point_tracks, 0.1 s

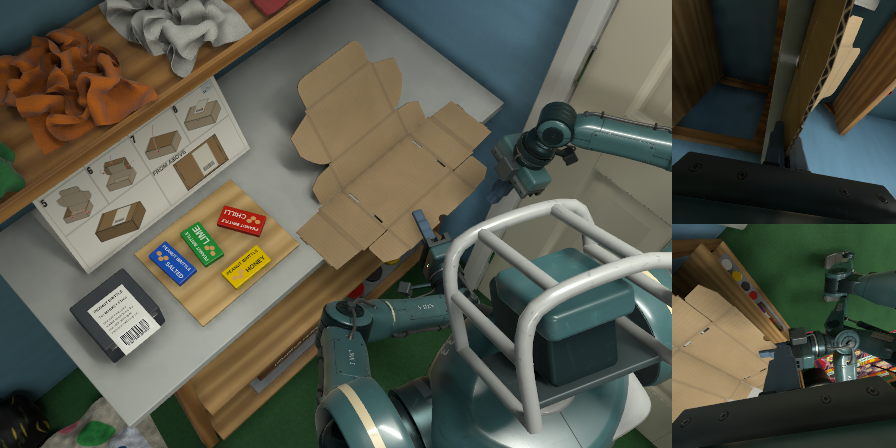R 301 -52 1444, -34 56 76, 41 81 -41, 0. L 168 -13 1555, -34 -83 43, 3 -47 -88, 3. Base. Camera 1360, 3 -47 -88
0: (527.4, 156.2, 1.353)
1: (491.0, 191.4, 1.448)
2: (496.2, 199.8, 1.439)
10: (440.9, 266.8, 1.503)
11: (417.9, 213.7, 1.545)
12: (416.5, 219.1, 1.565)
base: (0.000, 0.000, 0.000)

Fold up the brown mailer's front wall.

0: (527.4, 156.2, 1.353)
1: (490.9, 191.4, 1.448)
2: (496.2, 199.8, 1.439)
10: (441.8, 263.1, 1.489)
11: (417.6, 212.9, 1.544)
12: (417.2, 218.3, 1.560)
